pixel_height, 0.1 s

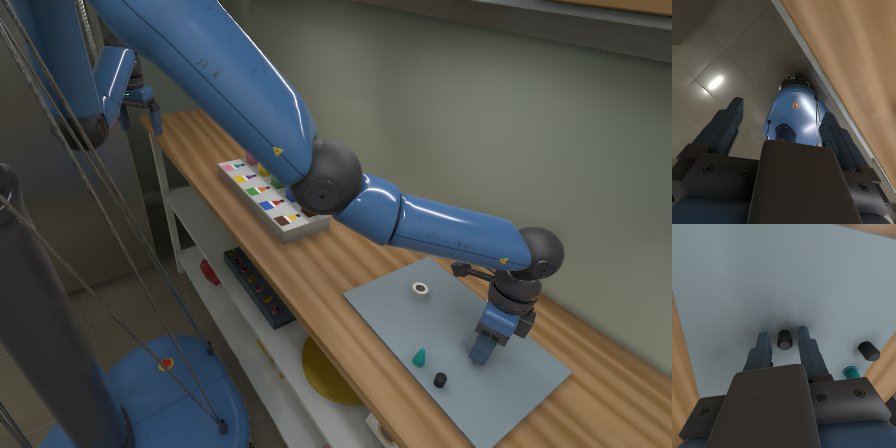R 315 527 399, 0 100 0, -57 0 -82, 34. L -540 439 1041, 0 100 4, 98 1 -19, 94. Base. Camera 555, 6 57 82, 100 -10 0

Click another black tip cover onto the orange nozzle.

R480348023500500500500 L141127116 B500500500
